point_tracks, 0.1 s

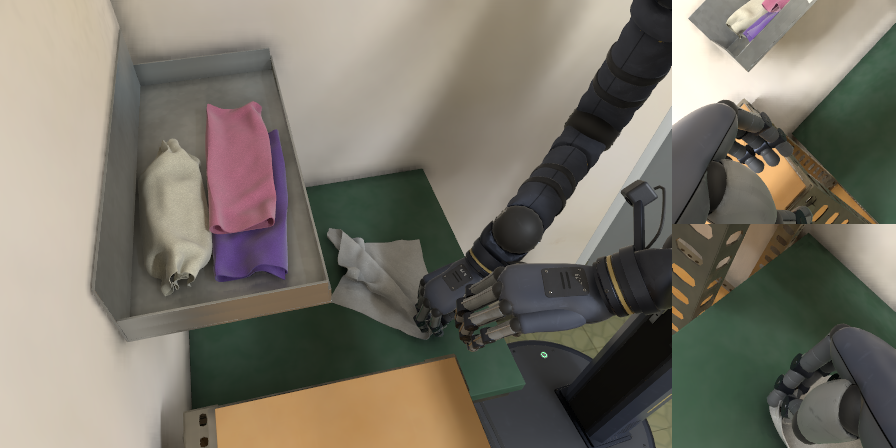R 180 181 876, -3 71 70, -93 23 -28, 0, tips 10 53 119, 20 50 124, 3 61 128, -12 49 121, -28 51 110. L 185 115 595, -23 60 76, 97 23 11, 46, tips 15 -17 124, 21 -78 125, 4 -77 126, -13 -78 122, -28 -80 109. Camera 818, -1 -64 -76
0: (453.2, 284.3, 0.791)
1: (444.4, 325.9, 0.879)
2: (434.3, 329.3, 0.873)
3: (0.010, 0.053, 0.119)
4: (0.020, 0.050, 0.124)
5: (0.003, 0.061, 0.128)
6: (-0.012, 0.049, 0.121)
7: (-0.028, 0.051, 0.110)
10: (549.5, 265.8, 0.504)
11: (518.6, 326.6, 0.599)
12: (466.6, 314.7, 0.592)
13: (0.015, -0.017, 0.124)
14: (0.021, -0.078, 0.125)
15: (0.004, -0.077, 0.126)
16: (-0.013, -0.078, 0.122)
17: (-0.028, -0.080, 0.109)

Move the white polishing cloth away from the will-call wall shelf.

0: (454.2, 286.4, 0.790)
1: (445.3, 328.0, 0.877)
2: (435.2, 331.4, 0.871)
3: (0.019, 0.072, 0.108)
4: (0.020, 0.037, 0.117)
5: (0.004, 0.046, 0.121)
10: (549.4, 265.8, 0.504)
11: (518.5, 326.6, 0.599)
12: (466.6, 314.7, 0.592)
14: (0.021, -0.077, 0.125)
17: (-0.028, -0.079, 0.109)
